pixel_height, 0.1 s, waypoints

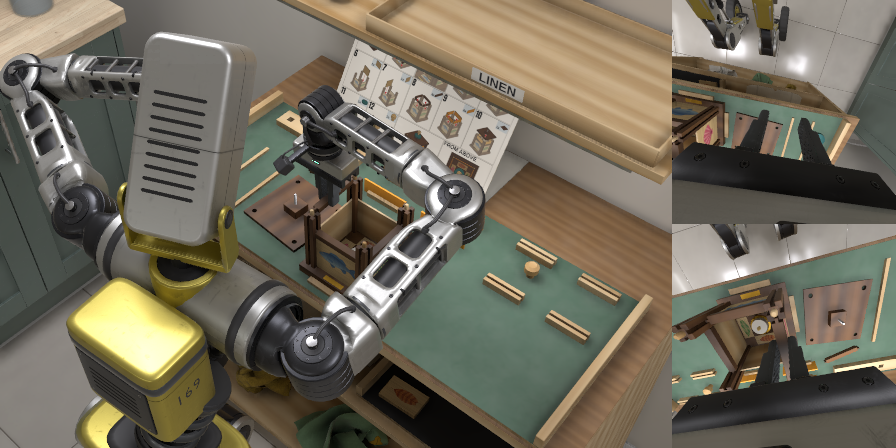R -15 1063 1072, 5 100 5, -76 0 65, 13. L -251 1024 1083, 0 100 0, -75 0 66, 42. Base. Camera 1235, 0 73 69, 100 0 0

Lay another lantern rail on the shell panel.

R327197168500500500487 L195175211 B500500500
